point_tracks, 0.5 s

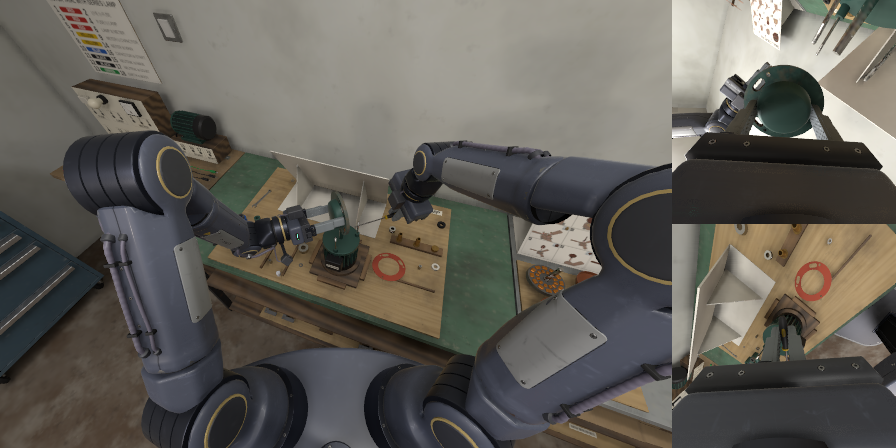R 154 -26 647, -13 38 92, 33 89 -32, 10. L -6 -24 634, 94 -27 22, -32 -43 84, 75. Base. Head 0 52. Camera 792, 0 -62 -79
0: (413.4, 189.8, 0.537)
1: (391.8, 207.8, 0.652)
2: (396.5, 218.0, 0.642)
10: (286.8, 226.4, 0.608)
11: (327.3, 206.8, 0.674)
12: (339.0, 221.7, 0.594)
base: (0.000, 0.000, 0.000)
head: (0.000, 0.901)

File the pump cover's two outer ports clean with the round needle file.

0: (411.0, 191.1, 0.535)
1: (390.6, 210.7, 0.648)
2: (393.7, 217.4, 0.642)
10: (286.8, 226.3, 0.607)
11: (327.9, 207.3, 0.670)
12: (338.3, 220.6, 0.598)
